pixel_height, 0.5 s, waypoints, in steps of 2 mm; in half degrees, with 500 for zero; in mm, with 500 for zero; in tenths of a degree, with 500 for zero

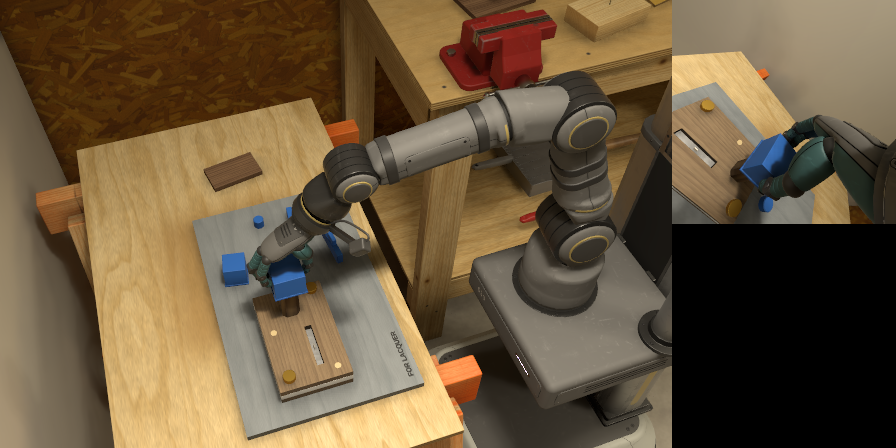R -97 880 644, -2 99 10, -96 1 -29, 46, tips 13 7 104, 20 66 105, 6 66 105. Base. Camera 1776, -2 77 64, 100 2 0

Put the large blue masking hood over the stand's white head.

R313252465498497499510t500497500i500508500m500507500 B500500500
